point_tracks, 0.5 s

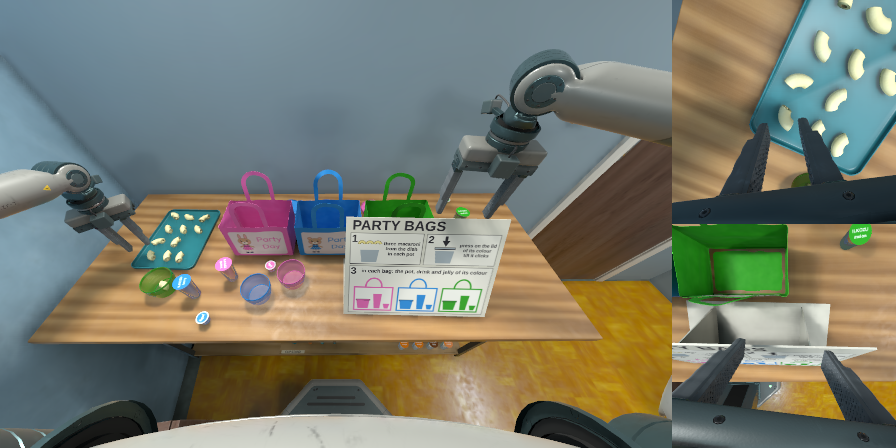R 297 -34 520, 0 65 76, 99 11 -9, 96. L -633 63 713, 0 66 75, 84 -41 36, 36. Base. Head 0 49. Camera 659, 0 -66 -75
0: (490.0, 164.2, 0.429)
1: (437.1, 205.8, 0.525)
2: (489.3, 210.9, 0.514)
10: (107.2, 217.1, 0.623)
11: (146.2, 238.9, 0.723)
12: (125.7, 246.7, 0.703)
base: (0.000, 0.000, 0.000)
head: (0.001, 0.849)

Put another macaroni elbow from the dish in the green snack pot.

0: (489.8, 164.1, 0.429)
1: (436.9, 205.7, 0.526)
2: (489.2, 210.8, 0.515)
10: (118.7, 226.5, 0.652)
11: (154.4, 246.2, 0.753)
12: (134.9, 253.9, 0.732)
